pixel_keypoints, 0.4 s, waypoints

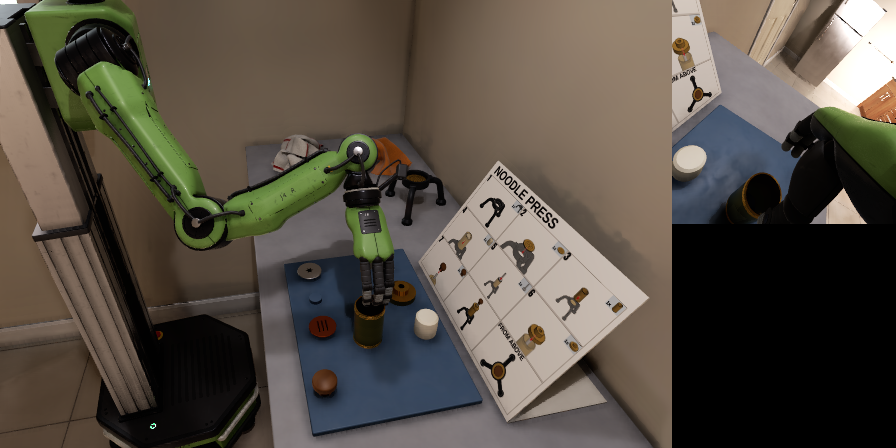R 70 100 786, -1 81 58, 18 58 -80, 76, tips 15 1 124, 21 93 125, 4 92 125, -12 94 122. Base. Camera 701, 0 -81 -58

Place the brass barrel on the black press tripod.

R539554558527599551546657553t500500500i500499500r500501500 B500500500
